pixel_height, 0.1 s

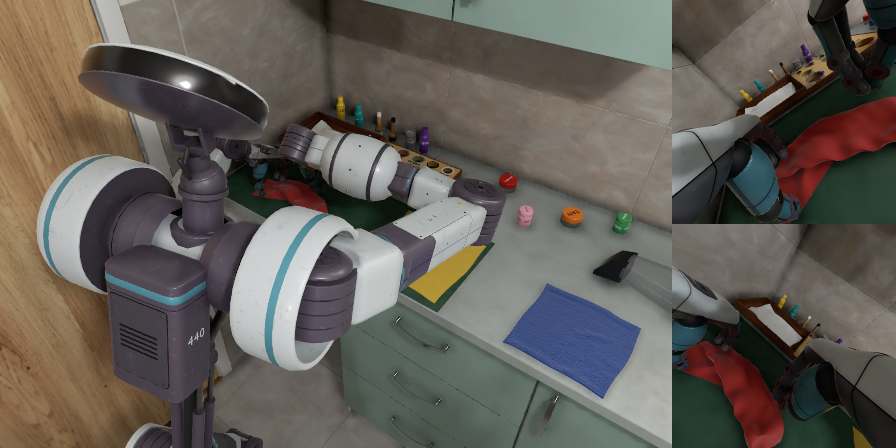R -98 917 1204, -1 100 3, 40 -2 92, 0, tips 20 56 151, 34 60 153, 6 63 154. L -246 977 1310, 0 100 6, -61 5 -79, 63, tips 22 -16 153, 30 -99 155, 5 -99 154. Base. Camera 1004, -3 66 75, 100 5 0

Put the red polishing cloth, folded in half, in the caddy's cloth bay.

R314187084500498500500t501490501i496509501m500507501 L270180033499500500501t501501500i500500500m501500500 B500500500
